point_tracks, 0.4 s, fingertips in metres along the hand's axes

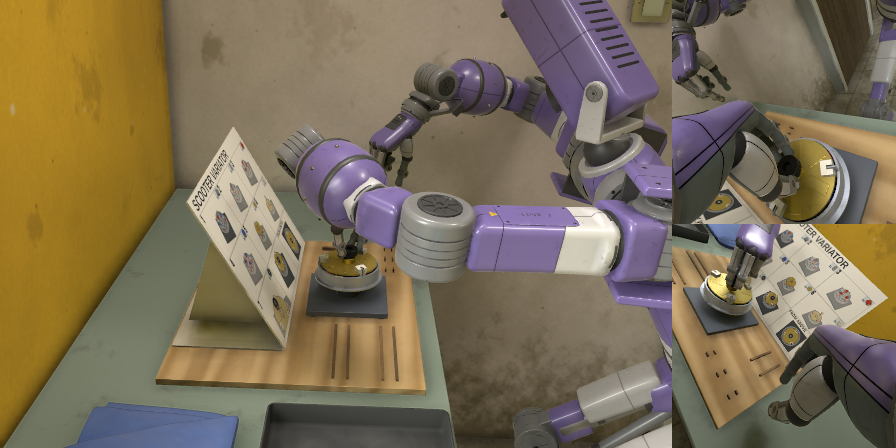R 112 -87 1469, -3 92 40, -88 17 -45, 14, tips 15 26 125, 15 67 125, 6 43 75, -10 40 66. L 22 40 1255, -2 91 41, -62 31 -72, 22, tips 15 -28 124, 24 -66 125, 6 -65 125, -10 -42 56. Base. Camera 657, 2 -92 -40
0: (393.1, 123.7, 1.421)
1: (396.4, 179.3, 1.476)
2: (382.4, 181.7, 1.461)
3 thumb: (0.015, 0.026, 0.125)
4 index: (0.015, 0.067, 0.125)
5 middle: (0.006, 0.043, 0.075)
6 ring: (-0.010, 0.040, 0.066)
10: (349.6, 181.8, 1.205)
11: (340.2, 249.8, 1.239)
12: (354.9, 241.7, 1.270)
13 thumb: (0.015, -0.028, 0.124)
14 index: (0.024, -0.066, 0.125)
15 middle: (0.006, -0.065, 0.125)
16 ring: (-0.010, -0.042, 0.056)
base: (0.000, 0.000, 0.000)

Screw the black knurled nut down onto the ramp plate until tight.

0: (393.1, 123.5, 1.421)
1: (396.4, 179.2, 1.477)
2: (382.4, 181.5, 1.461)
4 index: (0.015, 0.067, 0.126)
5 middle: (0.006, 0.044, 0.074)
10: (350.3, 180.9, 1.207)
11: (340.3, 245.4, 1.253)
12: (355.8, 244.6, 1.257)
13 thumb: (0.016, -0.046, 0.119)
14 index: (0.023, -0.058, 0.123)
15 middle: (0.005, -0.058, 0.122)
